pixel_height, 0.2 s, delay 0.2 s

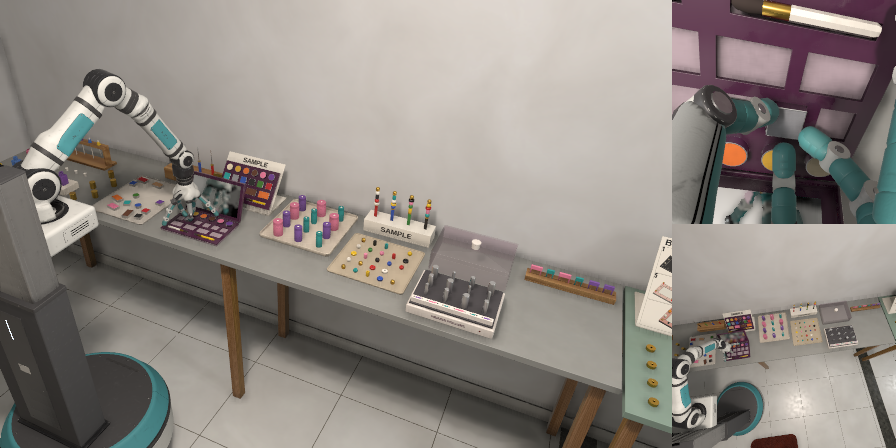R -536 1184 1837, 0 100 0, -39 0 92, 23, tips 0 -20 146, 99 -32 140, 11 16 146, -12 16 146, -101 -33 138. Base. Camera 1219, 2 55 84, 100 -4 0

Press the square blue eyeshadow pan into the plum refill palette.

R180209055500500500515t500493501i514495490m504507501r496506501l489496491 B500500500
